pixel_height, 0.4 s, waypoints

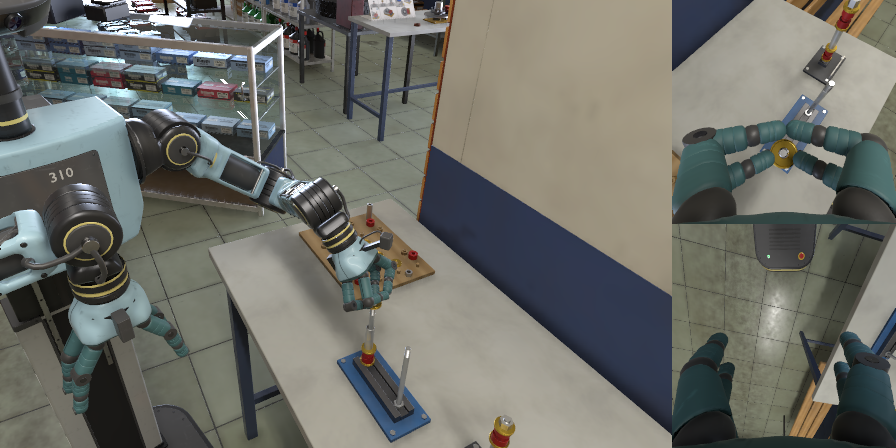R -252 510 407, 0 100 0, 74 0 67, 112, tips 19 -66 131, 19 66 131, -19 66 131, -19 -66 131. L 107 603 631, 57 78 -27, -43 0 -90, 0, tips 19 9 105, 19 -6 104, -19 -17 110, -19 17 109. Base. Camera 802, 2 57 82, 100 -3 0

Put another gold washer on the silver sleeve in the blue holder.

R127364292 L382306189t500500499i500501499m500513492r500488492 B500500500
